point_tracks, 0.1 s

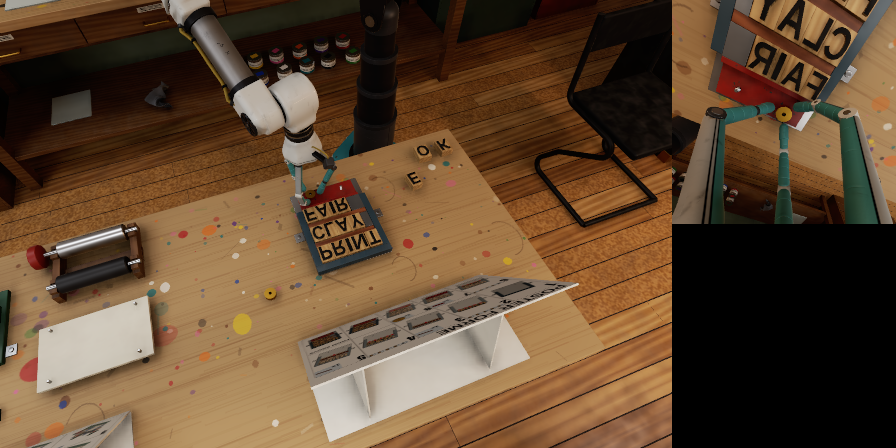R -64 -76 1016, 5 54 84, -96 26 -11, 33, tips 0 -23 199, 20 11 199, -20 11 199. Base. Camera 839, -3 -54 -84
0: (303.2, 159.2, 0.915)
1: (319.5, 189.3, 1.018)
2: (298.5, 194.8, 1.013)
3: (0.000, -0.023, 0.199)
4: (0.020, 0.011, 0.199)
5: (-0.020, 0.011, 0.199)
base: (0.000, 0.000, 0.000)

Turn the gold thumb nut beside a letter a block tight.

0: (303.2, 159.3, 0.915)
1: (315.3, 185.0, 1.027)
2: (302.5, 199.7, 1.004)
4: (0.020, 0.012, 0.199)
5: (-0.020, 0.012, 0.199)
